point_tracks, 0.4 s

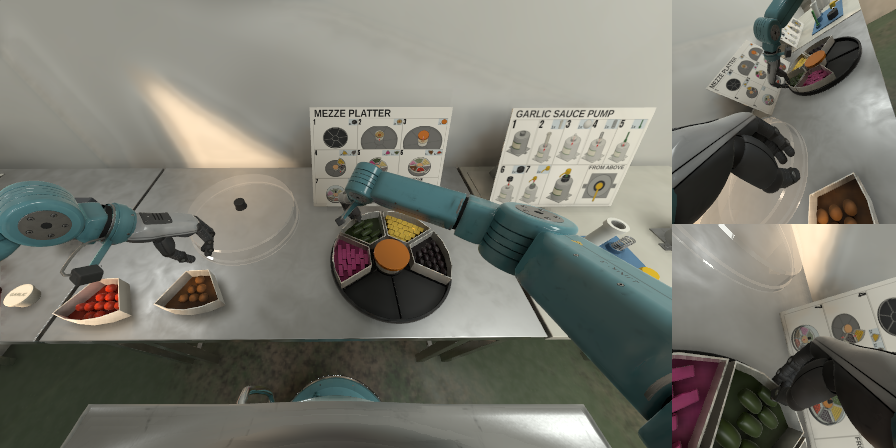R 61 -20 684, 33 59 74, -48 -56 67, 0, tips 14 38 124, 23 52 126, 7 52 125. L -296 63 479, -2 63 77, -73 52 -44, 16, tips 15 -31 124, 24 -63 125, 7 -62 125. Base. Head 0 52. Camera 566, 0 -62 -78
0: (343.3, 188.6, 0.596)
1: (356.8, 218.1, 0.677)
2: (353.2, 214.6, 0.691)
3: (0.014, 0.038, 0.124)
4: (0.023, 0.052, 0.126)
5: (0.007, 0.052, 0.125)
10: (164.7, 215.6, 0.386)
11: (188.2, 257.5, 0.471)
12: (205.1, 247.7, 0.487)
13: (0.015, -0.031, 0.124)
14: (0.024, -0.063, 0.125)
15: (0.007, -0.062, 0.125)
base: (0.000, 0.000, 0.000)
head: (0.000, 0.901)

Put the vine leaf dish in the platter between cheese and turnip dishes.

0: (343.6, 180.3, 0.573)
1: (358.4, 212.7, 0.652)
2: (353.3, 207.8, 0.671)
3: (0.014, 0.032, 0.124)
4: (0.022, 0.059, 0.126)
5: (0.007, 0.059, 0.125)
10: (176.9, 239.4, 0.429)
11: (193.9, 273.6, 0.513)
12: (210.4, 266.0, 0.528)
head: (0.001, 0.901)
